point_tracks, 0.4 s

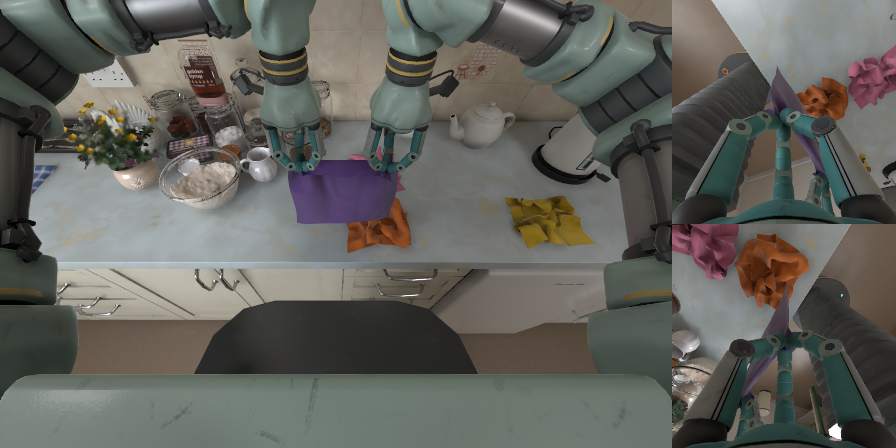R 94 -111 450, 0 57 82, -2 82 -57, 1, tips 0 -4 146, 7 8 146, -9 6 143. L -66 -114 452, 0 57 82, 2 -82 57, 0, tips 0 3 146, 0 -10 144, -10 -7 144. Base. Head 0 55. Camera 1490, 0 -57 -82
0: (401.5, 96.7, 0.351)
1: (386.3, 158.0, 0.456)
2: (387.4, 165.8, 0.444)
3: (0.000, -0.004, 0.146)
4: (0.007, 0.008, 0.146)
5: (-0.009, 0.006, 0.143)
10: (288.9, 95.8, 0.354)
11: (299.5, 157.2, 0.458)
12: (298.3, 164.8, 0.446)
13: (0.000, 0.003, 0.146)
14: (0.000, -0.010, 0.144)
15: (-0.010, -0.007, 0.144)
base: (0.000, 0.000, 0.000)
head: (0.000, 0.961)

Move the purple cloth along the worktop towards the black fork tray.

0: (401.0, 96.7, 0.351)
1: (385.0, 151.0, 0.467)
2: (388.1, 173.5, 0.433)
3: (0.000, 0.027, 0.121)
4: (-0.029, -0.017, 0.109)
5: (0.022, -0.012, 0.115)
10: (288.2, 95.8, 0.353)
11: (300.2, 149.5, 0.470)
12: (296.6, 173.4, 0.434)
13: (0.000, -0.030, 0.119)
14: (-0.029, 0.016, 0.110)
15: (0.024, 0.014, 0.112)
base: (0.003, 0.119, -0.004)
head: (0.002, 0.959)
